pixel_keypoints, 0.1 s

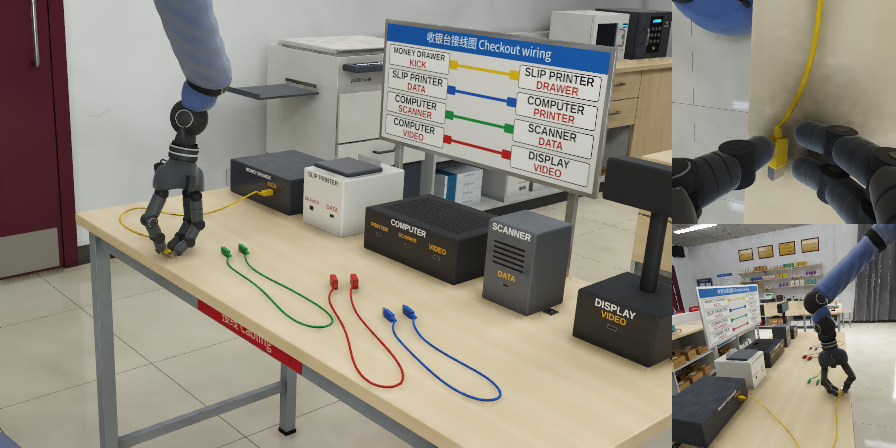R -346 39 1779, -19 96 19, 73 1 68, 14, tips 0 -19 176, 15 17 178, -15 17 178. Base. Camera 1426, 4 -95 -31

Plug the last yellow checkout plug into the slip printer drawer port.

R337445495323530497339529499t500500501i500500500m500501500 B500500500
